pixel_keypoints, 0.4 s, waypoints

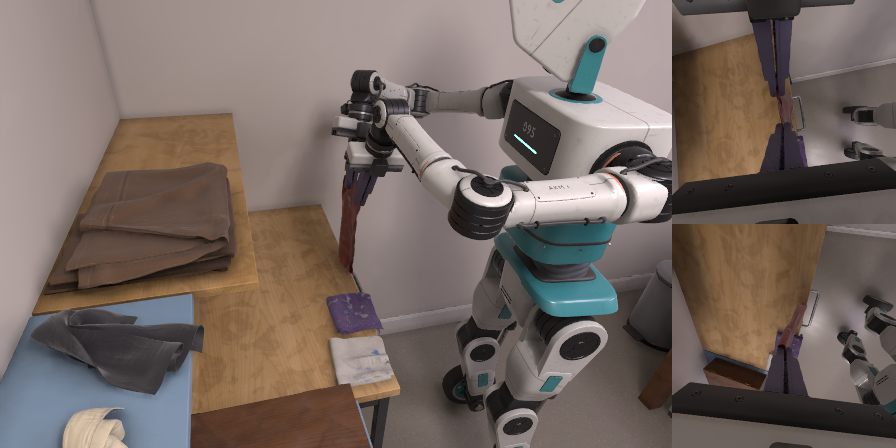R 38 -105 1134, -14 98 17, 94 8 34, 3. L 59 -61 1072, -21 63 75, 96 -1 28, 3. Base. Camera 1575, 3 -83 -55

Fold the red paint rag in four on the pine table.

R532372514522438514527440512 L550410514539462512530462512 B500500500
